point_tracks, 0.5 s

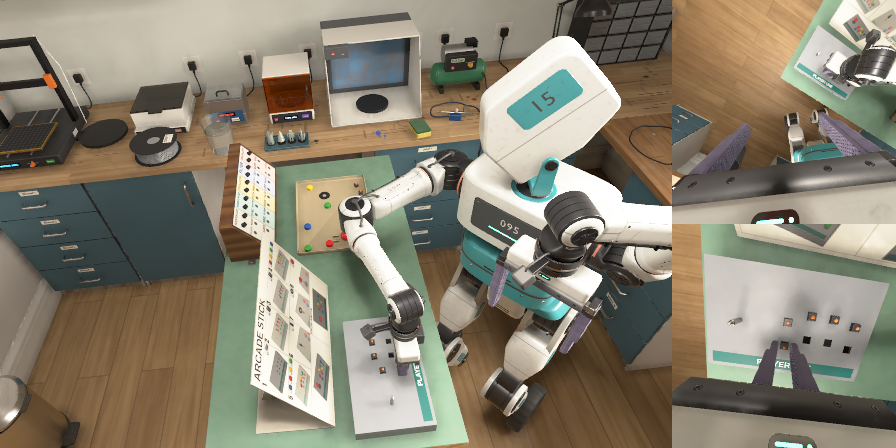R 163 352 1138, 7 70 71, -8 -71 70, 23. L 345 172 814, 7 69 72, -70 -48 53, 128. Base. Camera 1951, -7 -69 -72
0: (402.3, 339.4, 1.052)
1: (402.2, 372.3, 1.123)
2: (399.0, 356.5, 1.153)
10: (546.0, 278.7, 0.728)
11: (491.8, 296.0, 0.854)
12: (568.5, 345.4, 0.775)
base: (0.000, 0.000, 0.000)

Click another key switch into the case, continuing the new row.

0: (399.8, 322.2, 1.047)
1: (399.8, 356.3, 1.117)
2: (396.7, 340.8, 1.147)
10: (546.0, 278.9, 0.729)
11: (491.8, 296.1, 0.854)
12: (568.5, 345.6, 0.775)
